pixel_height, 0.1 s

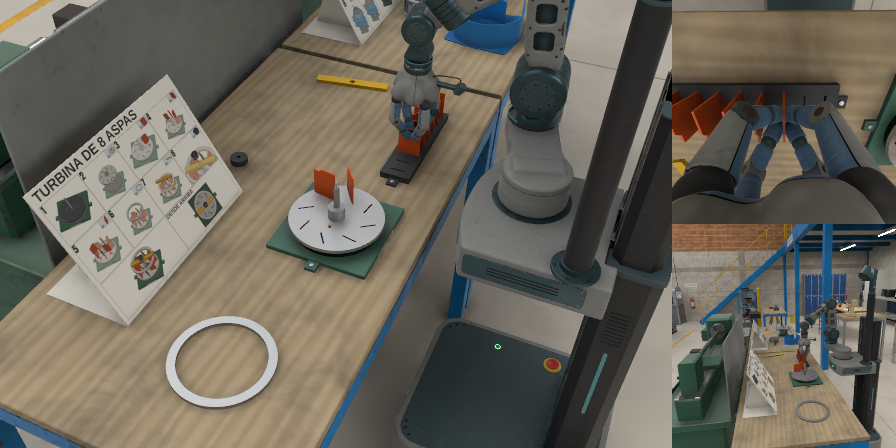R 167 986 1370, 0 100 0, -94 0 -34, 8, tips 0 -13 159, 13 0 159, 0 13 159, -13 0 159. Base. Camera 1070, 0 68 73, 100 1 0

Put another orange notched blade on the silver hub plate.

R412129083500500500492t500513491i479500486m500479486r521500486 B500500500
